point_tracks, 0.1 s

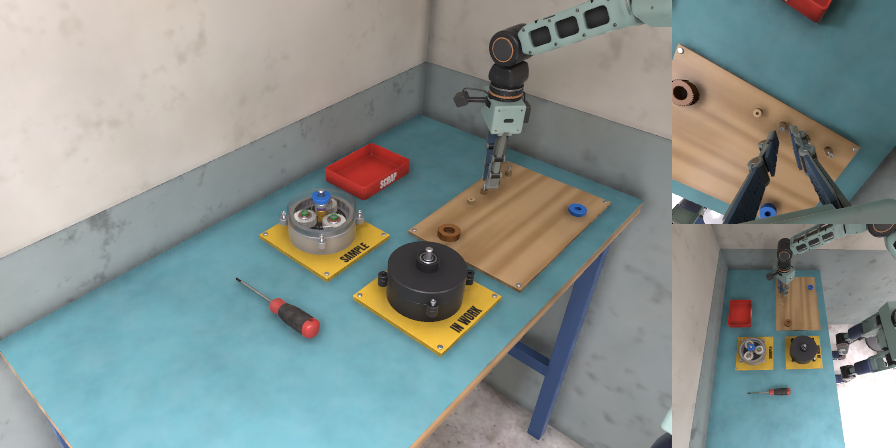R 327 -103 1243, 1 80 60, -2 -60 80, 22. Base. Camera 1583, -1 -80 -60
0: (498.9, 123.2, 1.171)
1: (492.3, 179.7, 1.227)
2: (487.8, 169.0, 1.260)
base: (0.000, 0.000, 0.000)

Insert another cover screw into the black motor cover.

0: (498.4, 126.6, 1.175)
1: (491.7, 182.7, 1.231)
2: (487.3, 172.0, 1.264)
